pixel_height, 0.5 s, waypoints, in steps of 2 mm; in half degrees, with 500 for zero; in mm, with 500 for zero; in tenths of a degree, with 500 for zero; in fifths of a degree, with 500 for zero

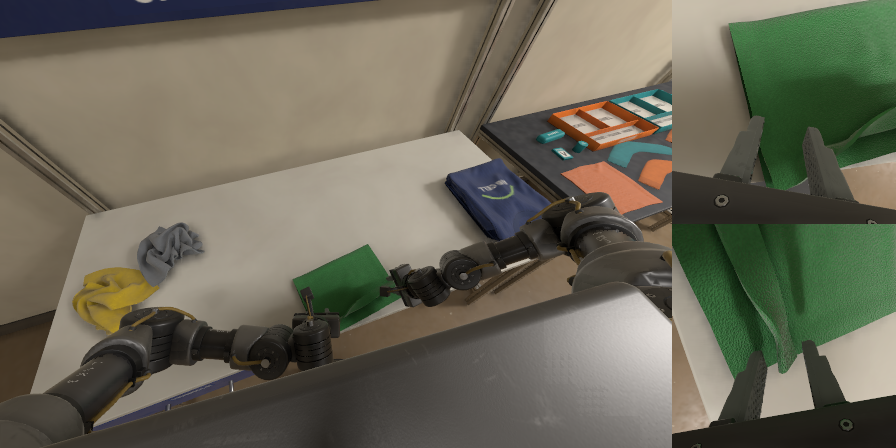R 184 747 295, -19 91 38, -40 -42 82, 33. L -50 699 192, -3 85 52, 100 2 2, 36. Base. Head -14 54. Camera 1604, 0 81 58, 100 0 0

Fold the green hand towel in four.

R392283428484500492505 L316313453493542503503 B500500500 E496499
